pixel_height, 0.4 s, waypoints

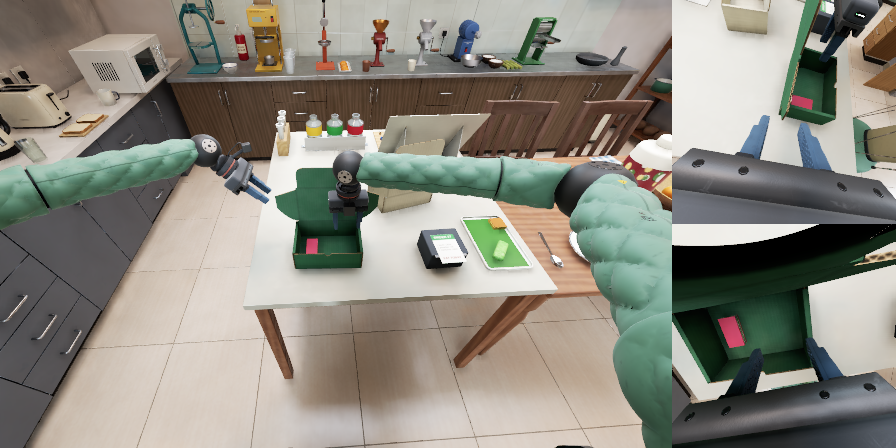R 36 610 600, 0 100 0, 100 0 7, 60. L -221 549 671, 68 74 0, 4 -4 -100, 40. Base. Head -2 45. Camera 744, 0 71 70, 100 0 0

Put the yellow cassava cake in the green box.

R397221137500480500500 L264194195500500500500 B500500500 E499500
